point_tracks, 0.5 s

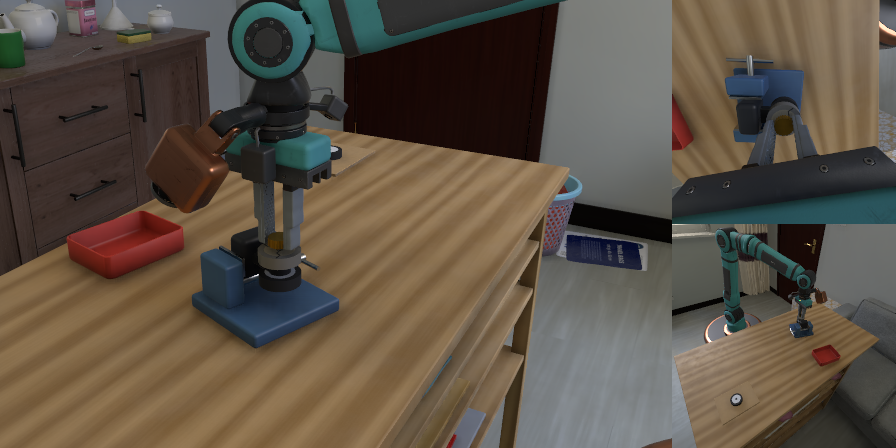R -65 12 849, -1 91 41, 85 23 -48, 24. Camera 1246, 1 -91 -40
0: (276.1, 131.5, 0.800)
1: (262.5, 228.7, 0.859)
2: (294.2, 237.7, 0.838)

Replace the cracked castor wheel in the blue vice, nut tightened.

0: (276.3, 131.7, 0.800)
1: (271.2, 235.8, 0.842)
2: (285.1, 231.1, 0.855)
